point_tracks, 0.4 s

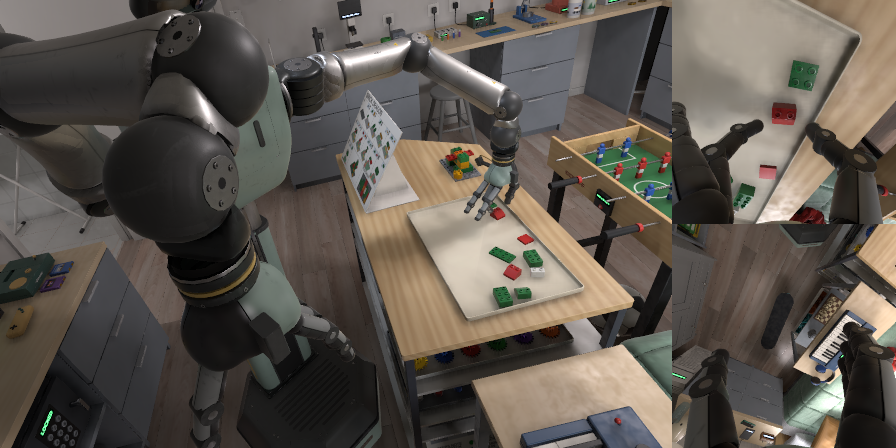R -59 155 391, 17 78 60, 71 -52 47, 126, tips 0 -75 145, 23 74 147, 0 74 147, -23 74 147. L 492 -60 1236, 17 78 60, 88 -39 27, 48, tips 0 34 145, 23 -102 129, 0 -32 146, -23 -103 129. Base. Camera 1631, -17 -78 -60
0: (232.9, 302.1, 0.319)
1: (207.6, 445.0, 0.357)
2: (328.6, 336.2, 0.425)
3: (0.000, -0.075, 0.145)
4: (0.023, 0.074, 0.147)
5: (0.000, 0.074, 0.147)
6: (-0.023, 0.074, 0.147)
10: (501.1, 168.7, 1.164)
11: (506.7, 198.8, 1.245)
12: (489.3, 207.4, 1.227)
13: (0.000, 0.034, 0.145)
14: (0.023, -0.102, 0.129)
15: (0.000, -0.032, 0.146)
16: (-0.023, -0.103, 0.129)
base: (0.000, 0.000, 0.000)

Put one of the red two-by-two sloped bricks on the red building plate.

0: (233.2, 302.2, 0.319)
1: (208.1, 445.0, 0.357)
2: (329.0, 336.2, 0.425)
10: (500.3, 174.5, 1.175)
11: (503.3, 205.2, 1.253)
12: (491.2, 211.2, 1.241)
13: (0.000, 0.022, 0.145)
14: (0.023, -0.103, 0.129)
15: (0.000, -0.020, 0.146)
16: (-0.023, -0.103, 0.130)
